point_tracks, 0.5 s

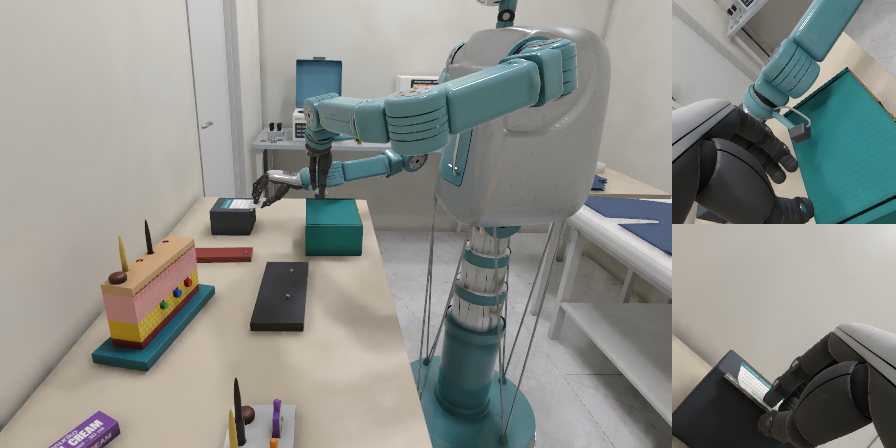R -221 -66 1242, -67 69 26, -74 -62 -27, 6, tips 15 35 125, 22 54 126, 4 56 126. L -40 -92 1062, -3 93 37, 23 37 -90, 26, tips 15 -27 124, 21 -67 126, 4 -67 125. Base. Camera 1293, 3 -93 -37
0: (285.4, 170.0, 1.210)
1: (262.2, 202.8, 1.245)
2: (255.2, 197.3, 1.238)
3: (0.015, 0.035, 0.125)
4: (0.022, 0.054, 0.126)
5: (0.004, 0.056, 0.126)
10: (319.6, 137.1, 1.018)
11: (320.9, 188.4, 1.042)
12: (317.2, 183.1, 1.083)
13: (0.015, -0.027, 0.124)
14: (0.021, -0.067, 0.126)
15: (0.004, -0.067, 0.125)
base: (0.000, 0.000, 0.000)

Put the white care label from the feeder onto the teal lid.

0: (286.8, 158.5, 1.198)
1: (260.6, 189.9, 1.231)
2: (255.3, 185.2, 1.225)
3: (0.016, 0.044, 0.122)
4: (0.020, 0.045, 0.123)
5: (0.004, 0.053, 0.124)
10: (319.6, 137.2, 1.018)
11: (320.9, 188.6, 1.042)
12: (317.2, 183.2, 1.083)
13: (0.015, -0.026, 0.124)
14: (0.021, -0.068, 0.126)
